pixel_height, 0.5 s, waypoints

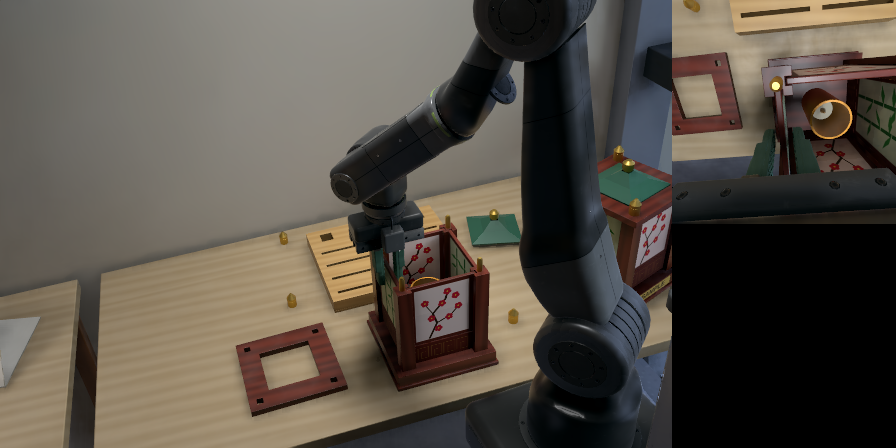R 14 720 899, 0 100 0, 97 0 26, 20. Camera 899, -6 56 83, 99 10 0

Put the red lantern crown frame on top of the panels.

R385258210
